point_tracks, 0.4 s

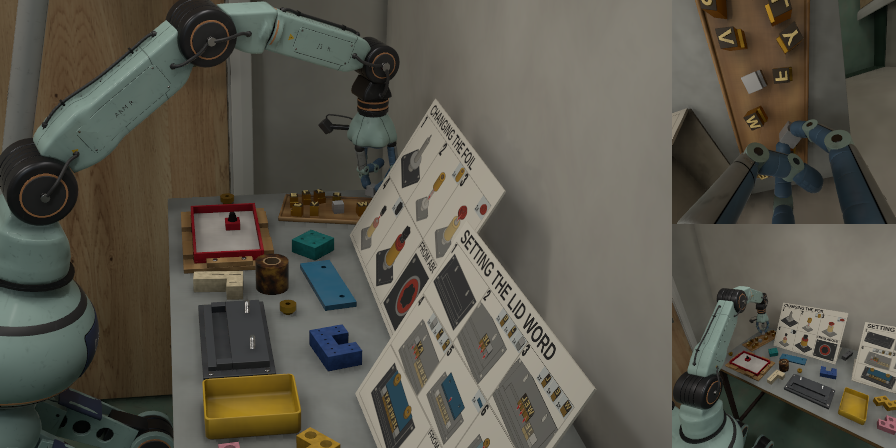R 67 -77 2183, -1 90 43, 63 -33 70, 25, tips 0 28 102, 16 8 148, -14 7 147. Base. Camera 901, 1 -91 -42
0: (371.3, 125.6, 2.131)
1: (362.5, 187.0, 2.167)
2: (376.6, 180.0, 2.198)
3: (0.000, 0.028, 0.102)
4: (0.016, 0.008, 0.148)
5: (-0.014, 0.007, 0.147)
base: (0.000, 0.000, 0.000)

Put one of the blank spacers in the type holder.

0: (343.8, 111.5, 2.061)
1: (343.5, 173.6, 2.106)
2: (355.4, 168.4, 2.123)
3: (0.000, 0.028, 0.101)
4: (0.002, 0.004, 0.141)
5: (-0.003, 0.008, 0.143)
